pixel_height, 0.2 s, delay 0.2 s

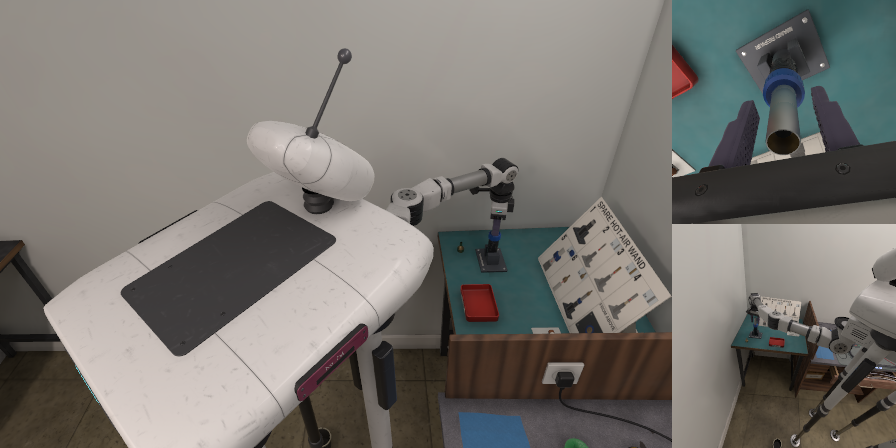R 442 995 1176, 0 100 0, 30 0 95, 48. Base. Camera 1154, -7 62 78, 99 11 0

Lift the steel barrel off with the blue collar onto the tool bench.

R495226158500500500460 B500500500
